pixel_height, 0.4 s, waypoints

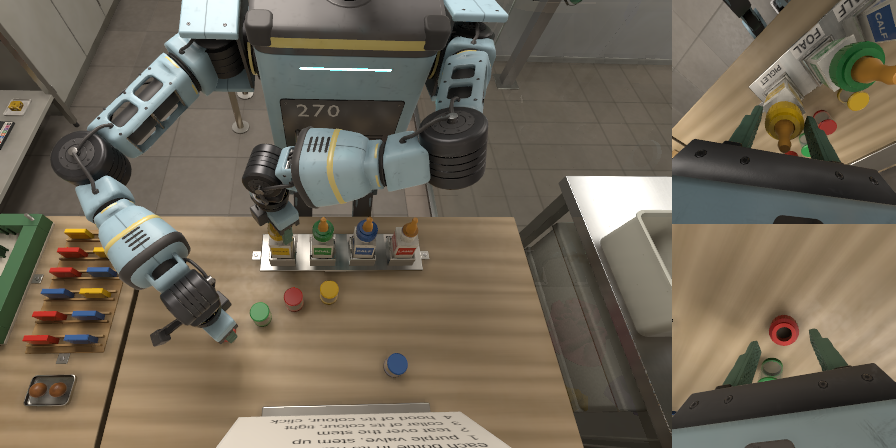R -221 802 181, -1 100 0, -78 -1 63, 68. L -98 712 377, 1 100 -1, 62 -1 -78, 58. Base. Camera 863, 4 88 48, 100 -4 0

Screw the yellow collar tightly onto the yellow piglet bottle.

R218325061500500500500 L278227152499407501500
